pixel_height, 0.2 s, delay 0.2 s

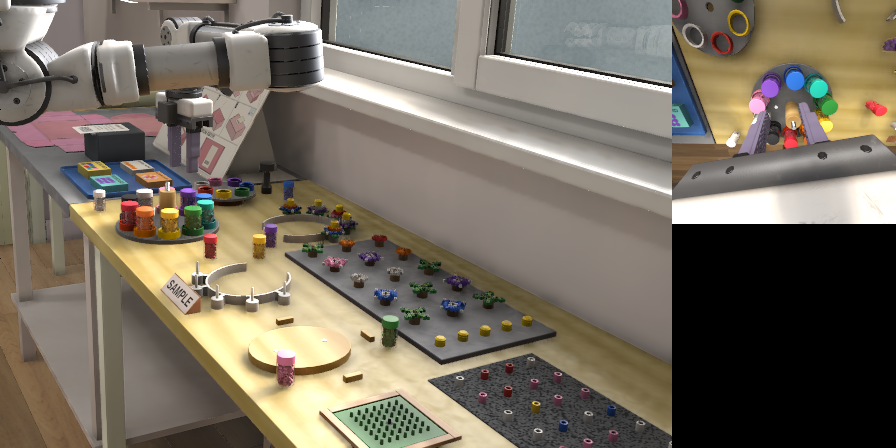R -256 374 1476, 0 100 0, 70 0 -71, 42. Base. Camera 488, 2 31 95, 100 -5 0

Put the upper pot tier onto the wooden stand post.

R221159101500486499500 B500500500
